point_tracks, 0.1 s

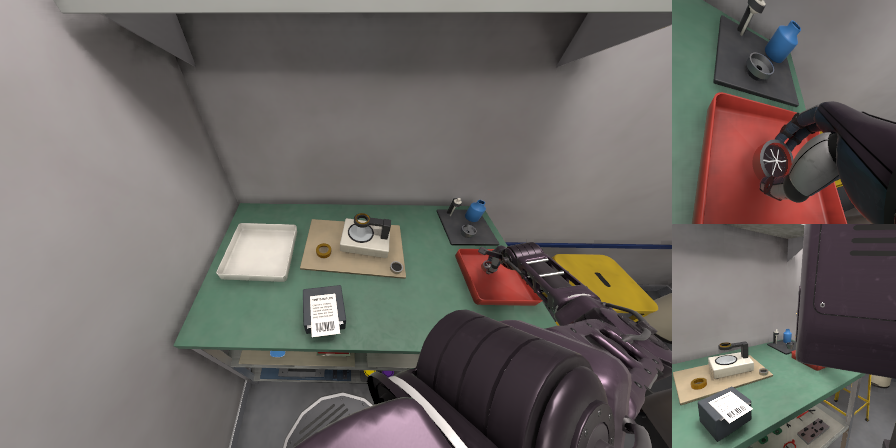R 512 138 741, 0 68 73, 59 -59 55, 37, tips 13 13 104, 20 63 105, 5 62 105, -9 35 47, -18 35 43. Base. Head -33 47. Camera 714, 0 -68 -73
0: (510.9, 242.3, 0.653)
1: (488.1, 270.7, 0.725)
2: (491.8, 258.8, 0.756)
3: (0.013, 0.013, 0.104)
4: (0.020, 0.063, 0.105)
5: (0.005, 0.062, 0.105)
6: (-0.009, 0.035, 0.047)
7: (-0.018, 0.035, 0.043)
base: (0.000, 0.000, 0.000)
head: (-0.570, 0.821)

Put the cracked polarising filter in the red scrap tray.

0: (511.0, 242.2, 0.653)
1: (488.8, 269.0, 0.729)
2: (491.5, 260.2, 0.752)
3: (0.014, 0.035, 0.099)
4: (0.019, 0.053, 0.103)
5: (0.005, 0.051, 0.102)
7: (-0.018, 0.034, 0.044)
